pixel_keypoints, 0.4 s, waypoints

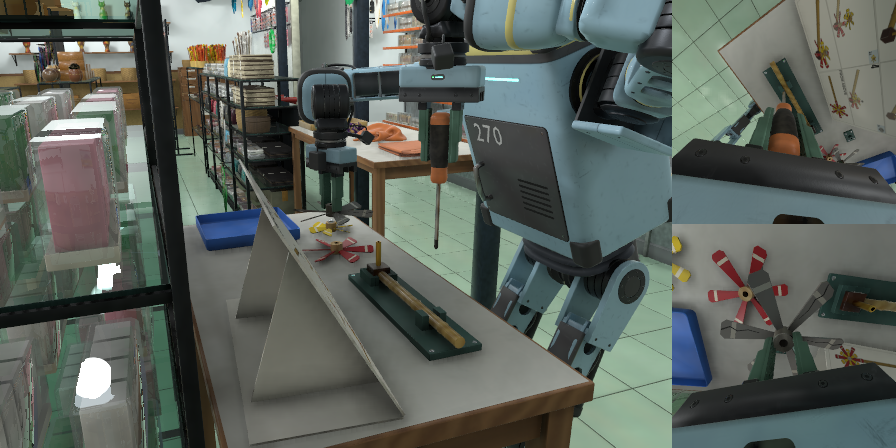R -9 -42 1160, 1 96 27, 63 20 -75, 25. L 149 -102 804, 1 96 27, -91 -10 39, 29. Base. Camera 432, -2 -96 -29

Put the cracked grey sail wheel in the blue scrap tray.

R447387601447463592449466606 L605264500595392493608393507 B500500500
